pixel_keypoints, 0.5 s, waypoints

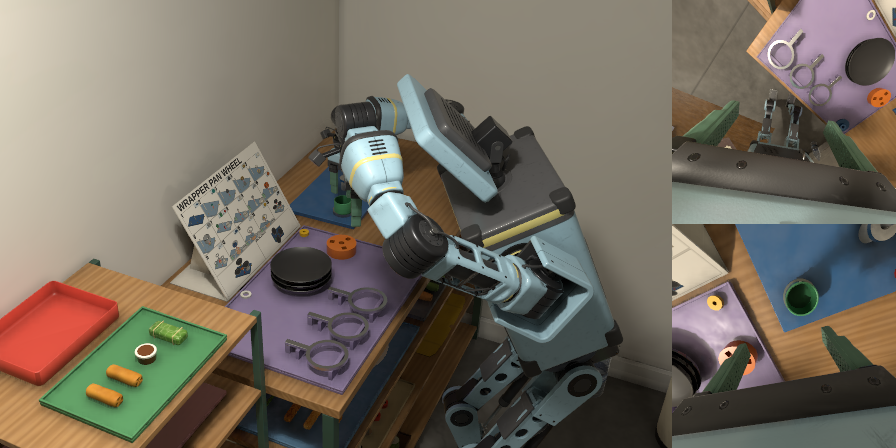R 25 -126 2469, 0 85 53, 57 -44 70, 93. L 39 -39 1785, -1 84 54, -7 -54 84, 110. Base. Camera 2193, 0 -84 -54

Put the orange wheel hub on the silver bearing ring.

R506436470493502470518476472 L518400500 B500500500
